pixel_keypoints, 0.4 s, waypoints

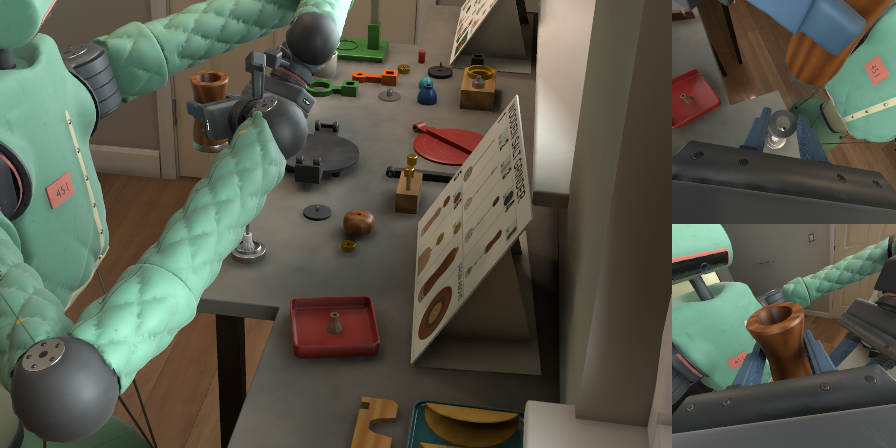R -195 -185 1735, -54 -26 80, 84 -26 48, 48. L -140 -123 1814, -49 87 -9, -73 -35 58, 35. Camera 1020, 2 -86 -50

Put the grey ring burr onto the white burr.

R412341500358326501392314499 L448375529402459529421473531
